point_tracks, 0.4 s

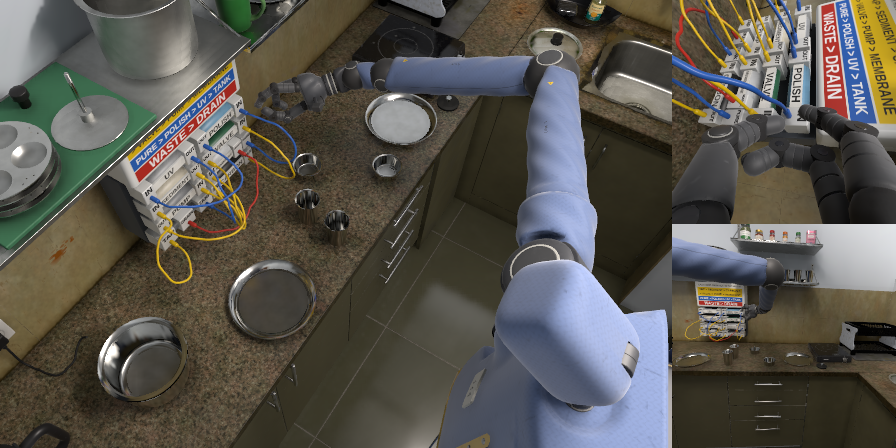R -197 -322 1604, -94 32 9, -28 -62 -74, 0, tips 0 -10 169, 15 28 178, -15 -25 119. Base. Camera 1502, 0 -55 -83
0: (304.6, 92.3, 1.593)
1: (265.4, 109.8, 1.611)
2: (262.7, 104.3, 1.597)
3: (0.000, -0.010, 0.169)
4: (0.015, 0.028, 0.178)
5: (-0.015, -0.025, 0.119)
base: (0.000, 0.000, 0.000)

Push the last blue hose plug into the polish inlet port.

0: (338.7, 87.3, 1.591)
1: (299.1, 105.0, 1.610)
2: (296.8, 99.4, 1.595)
5: (-0.015, -0.026, 0.119)
